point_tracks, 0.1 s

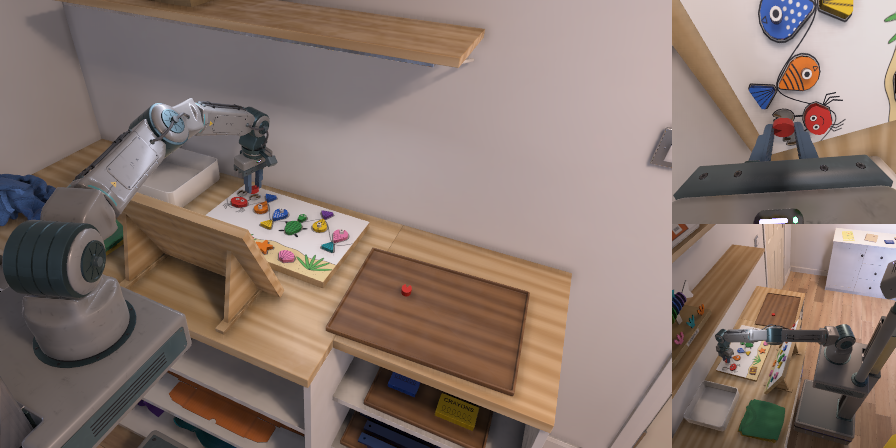R -253 -116 1489, -12 74 66, -67 43 -60, 29. Base. Camera 861, 2 -80 -59
0: (252.7, 152.6, 1.409)
1: (258.6, 182.2, 1.504)
2: (246.2, 188.3, 1.474)
base: (0.000, 0.000, 0.000)

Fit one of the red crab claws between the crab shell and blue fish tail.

0: (252.8, 153.4, 1.411)
1: (255.1, 184.7, 1.497)
2: (250.0, 187.2, 1.484)
